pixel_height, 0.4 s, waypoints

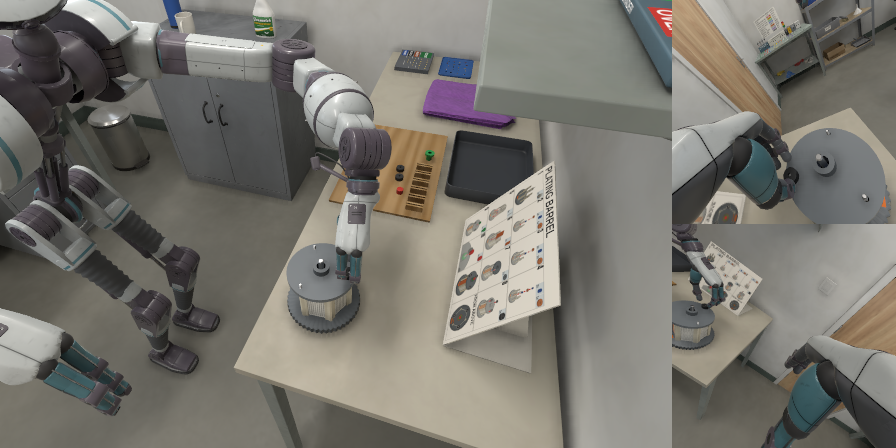R -362 504 194, 0 100 0, 96 0 -27, 119, tips 21 -14 152, 30 130 154, 6 130 155. L 19 671 504, 0 100 1, 7 -1 100, 27, tips 22 -35 153, 34 -83 154, 8 -82 155. Base. Camera 844, -1 73 68, 100 2 0

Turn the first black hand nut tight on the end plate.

R069378340500500500500i500500500m500500500 L348261177499435499505t500503500i500499500m501497500 B500500500
